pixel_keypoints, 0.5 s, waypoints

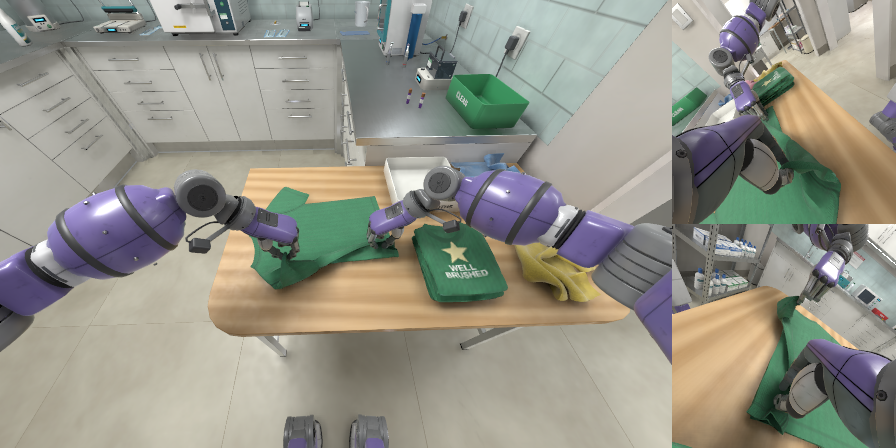R 119 56 597, 0 62 78, -100 3 -3, 0, tips 15 37 124, 16 60 125, 6 44 73, -10 40 65. L -116 72 516, 0 63 78, -99 10 -8, 0, tips 16 -39 122, 17 -55 124, 6 -45 62, -10 -43 56. Base. Head 0 52. Camera 1320, 0 -62 -78

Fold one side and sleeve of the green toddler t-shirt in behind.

R552487503548529503539531502t500499500i500500500m500500500r500500499 L438475582444525567452525567t500498499i501502499m500500500r500500500 B500500500
